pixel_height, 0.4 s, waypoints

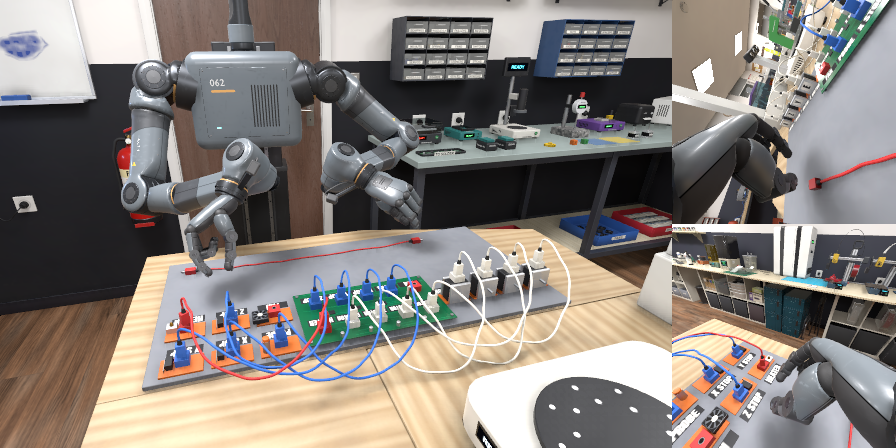R -223 361 619, 26 85 -45, -91 7 -41, 11, tips 17 28 124, 25 65 125, 6 44 74, -13 40 66. L 176 368 840, 60 79 14, -56 28 78, 11, tips 16 -27 123, 25 -65 125, 6 -44 74, -13 -40 66. Base. Camera 444, 0 41 91, 100 1 0

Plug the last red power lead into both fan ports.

R206254091517457533501t500500500i499500500m500500500r500500500 L414224058508507488500t499500500i500500500m500500500r500500500 B500500500
